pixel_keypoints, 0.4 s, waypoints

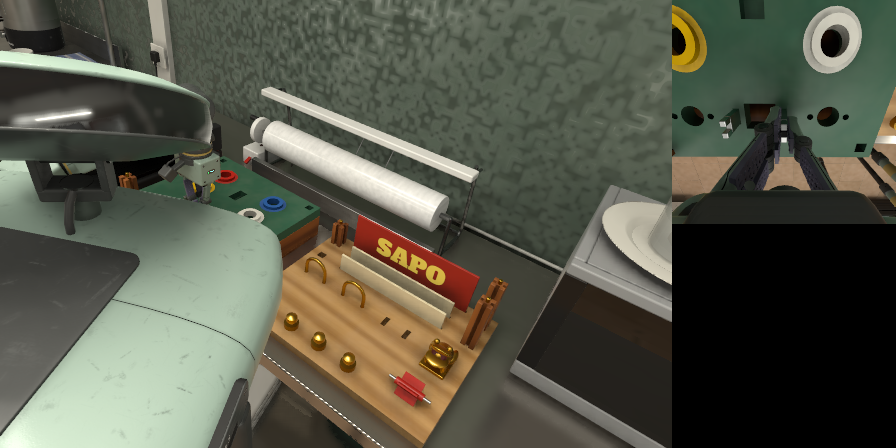R -299 -28 973, -10 80 59, 79 43 -44, 7. Base. Camera 704, 11 -80 -59

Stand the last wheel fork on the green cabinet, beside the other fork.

R362415508363482506369488509 B500500500
